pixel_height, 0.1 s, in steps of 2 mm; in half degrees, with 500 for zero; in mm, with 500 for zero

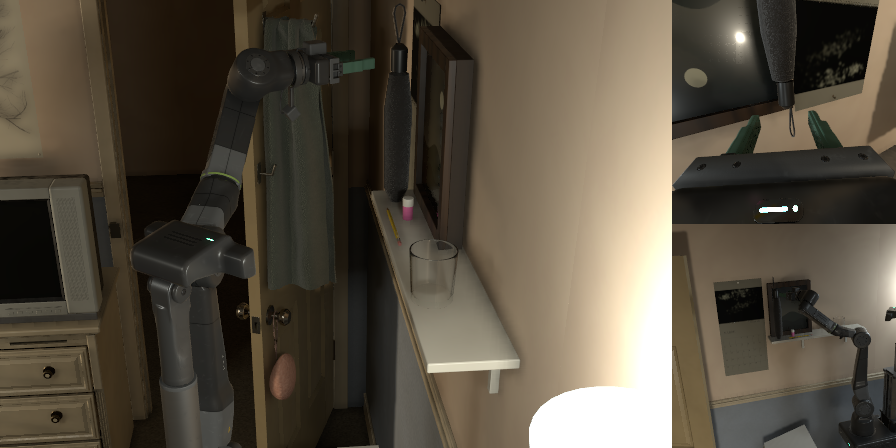R 42 385 1610, 87 0 49, -49 0 87, 64. Camera 2156, 0 41 91, 100 0 0

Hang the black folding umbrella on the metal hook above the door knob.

R367059884500500500494
